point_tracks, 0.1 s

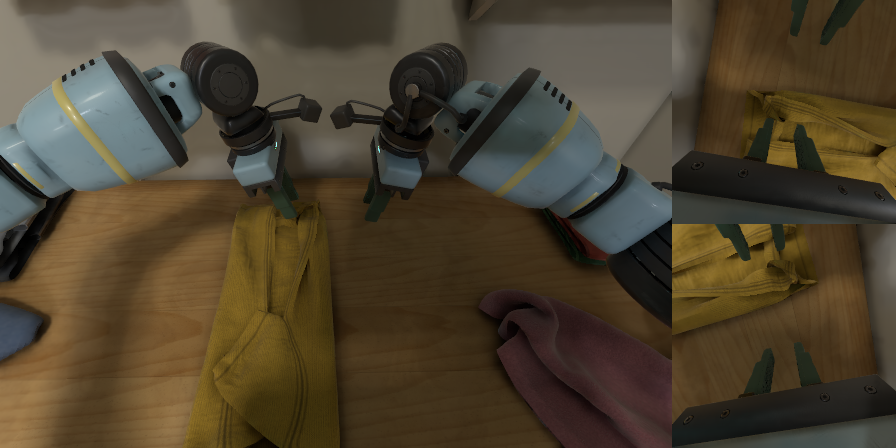R 58 -30 513, -23 64 73, 0 -75 66, 29. L -75 -35 513, 28 63 72, 2 75 -66, 30. Base. Head 0 45. Camera 404, 0 -71 -71
0: (398.6, 143.7, 0.425)
1: (372.0, 215.9, 0.497)
2: (369.8, 194.2, 0.529)
10: (254.2, 140.8, 0.426)
11: (287.5, 212.6, 0.497)
12: (289.8, 191.0, 0.529)
base: (0.000, 0.000, 0.000)
head: (-0.002, 0.785)

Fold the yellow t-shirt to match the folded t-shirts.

0: (396.9, 143.6, 0.425)
1: (370.7, 215.8, 0.497)
2: (368.6, 194.1, 0.530)
10: (252.5, 141.0, 0.426)
11: (286.2, 212.6, 0.497)
12: (288.6, 191.0, 0.530)
base: (0.001, 0.023, 0.000)
head: (-0.001, 0.784)
